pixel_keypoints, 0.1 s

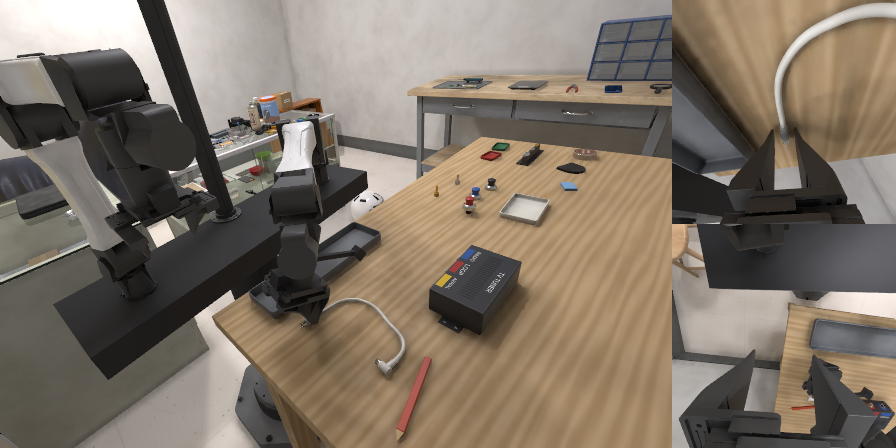R -274 25 525, 12 83 54, 67 -47 57, 75. L -48 179 630, -15 93 33, 60 35 -72, 27. Camera 1289, -13 -84 -52

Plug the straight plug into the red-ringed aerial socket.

R300421500 L483556498481647497469627497
